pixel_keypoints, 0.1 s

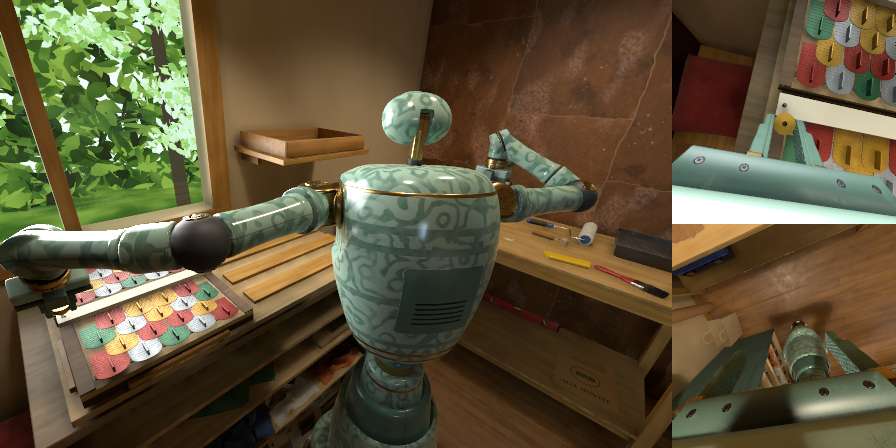R 562 -93 1126, -7 91 40, 65 34 -68, 110. L -591 180 642, -41 65 64, 69 -24 68, 28. Base. Camera 567, 6 -92 -40

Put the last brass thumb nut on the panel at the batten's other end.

R656415500 L214581502232623487220629516 B500500500
